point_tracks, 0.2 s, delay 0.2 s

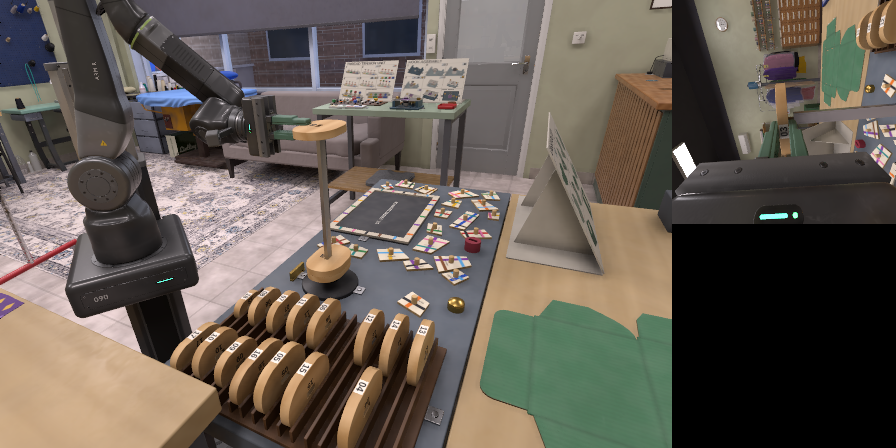R -60 -176 695, 89 16 -43, 5 90 43, 13. Base. Camera 464, -5 -90 -43
0: (251.3, 124.7, 0.746)
1: (302.0, 118.4, 0.687)
2: (303.5, 136.6, 0.702)
base: (0.000, 0.000, 0.000)

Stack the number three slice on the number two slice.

0: (252.0, 129.9, 0.751)
1: (302.7, 127.7, 0.694)
2: (303.6, 138.6, 0.703)
